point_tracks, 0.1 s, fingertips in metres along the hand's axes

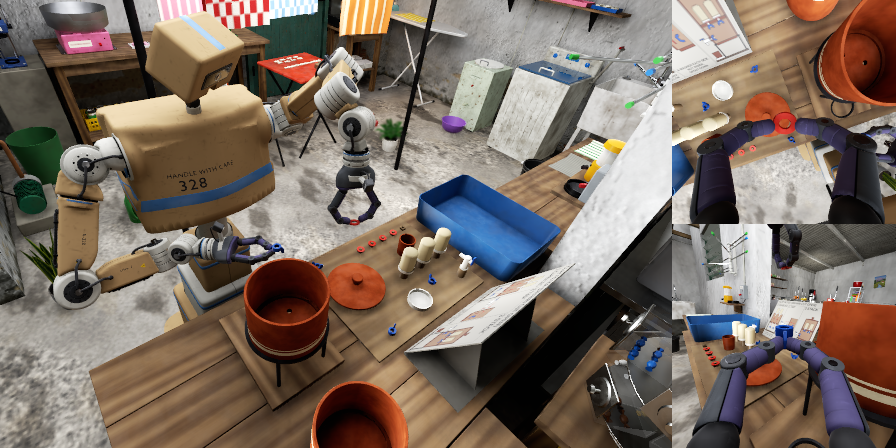R -175 70 948, 100 1 -8, -7 63 -78, 0, tips 0 -6 145, 0 7 146. L 45 -2 867, 0 89 45, -94 16 -30, 20, tips 0 20 130, 0 -17 131. Base. Camera 907, 9 -75 -65
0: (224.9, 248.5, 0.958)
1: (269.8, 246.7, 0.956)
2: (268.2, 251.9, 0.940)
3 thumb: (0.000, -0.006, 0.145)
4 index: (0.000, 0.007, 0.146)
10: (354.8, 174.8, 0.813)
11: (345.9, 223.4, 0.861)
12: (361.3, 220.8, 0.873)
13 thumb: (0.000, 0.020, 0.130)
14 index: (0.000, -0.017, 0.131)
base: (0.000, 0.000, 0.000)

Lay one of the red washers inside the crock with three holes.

0: (224.9, 248.5, 0.958)
1: (269.8, 246.7, 0.956)
2: (268.2, 251.8, 0.940)
3 thumb: (0.000, 0.018, 0.130)
4 index: (0.000, -0.031, 0.118)
10: (354.6, 174.8, 0.812)
11: (348.6, 222.9, 0.863)
12: (358.4, 221.2, 0.870)
13 thumb: (0.000, 0.016, 0.129)
14 index: (0.000, -0.011, 0.128)
base: (0.000, 0.000, -0.002)
